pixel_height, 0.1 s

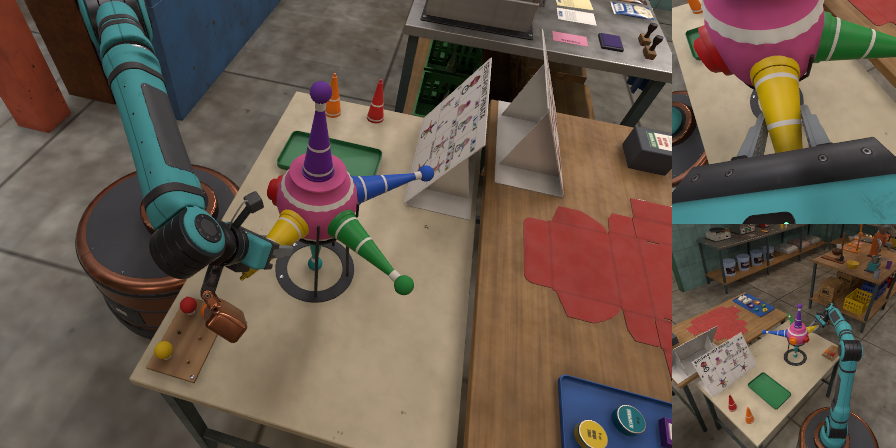R -78 679 501, 49 70 52, 82 -17 -55, 44. Base. Camera 928, 4 77 64, 100 -6 0

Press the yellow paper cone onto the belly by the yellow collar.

R276244249500500500515 B500500500
